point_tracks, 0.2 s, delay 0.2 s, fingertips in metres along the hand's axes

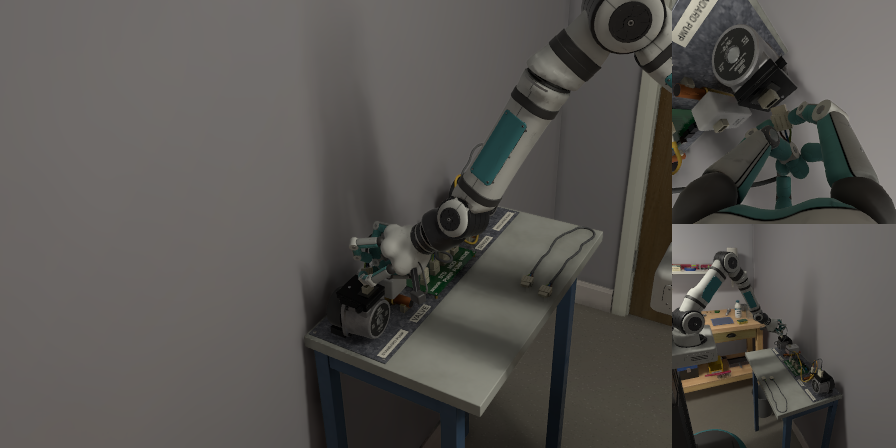R 62 90 1467, -61 40 68, -55 -84 0, 39, tips 0 28 100, 17 -1 142, 16 22 108, -16 22 108, -17 -8 144. Base. Camera 1010, -9 -85 -52
0: (409.7, 245.5, 1.385)
1: (375.7, 282.1, 1.467)
2: (359.0, 256.8, 1.467)
3 thumb: (0.000, 0.028, 0.100)
4 index: (0.017, -0.001, 0.142)
5 middle: (0.016, 0.022, 0.108)
6 ring: (-0.016, 0.022, 0.108)
7 little: (-0.017, -0.008, 0.144)
base: (0.000, 0.000, 0.000)

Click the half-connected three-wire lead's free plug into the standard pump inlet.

0: (409.5, 245.7, 1.385)
1: (375.6, 282.4, 1.467)
2: (358.8, 256.8, 1.467)
4 index: (0.004, -0.002, 0.136)
5 middle: (0.016, 0.022, 0.109)
6 ring: (-0.016, 0.022, 0.109)
7 little: (-0.004, -0.003, 0.136)
